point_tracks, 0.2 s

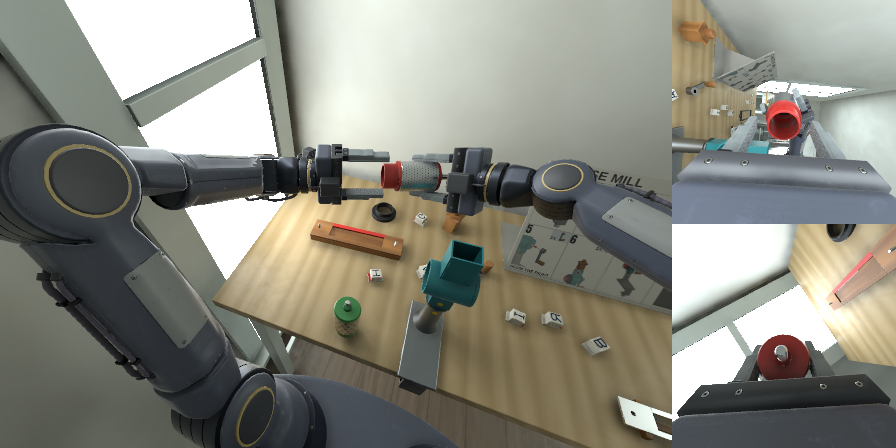R 162 -96 533, -70 -22 68, -1 95 30, 57. L 84 -92 520, 100 1 -1, 0 -68 -74, 76. Base. Camera 1520, 0 -67 -74
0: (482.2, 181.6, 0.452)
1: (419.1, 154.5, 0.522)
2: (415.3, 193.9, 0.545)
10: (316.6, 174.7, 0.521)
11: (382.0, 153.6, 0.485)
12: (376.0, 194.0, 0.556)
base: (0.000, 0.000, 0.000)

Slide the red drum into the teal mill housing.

0: (482.2, 181.5, 0.451)
1: (418.8, 157.0, 0.523)
2: (415.5, 191.5, 0.543)
10: (324.1, 173.6, 0.522)
11: (390.1, 152.9, 0.484)
12: (383.2, 193.4, 0.555)
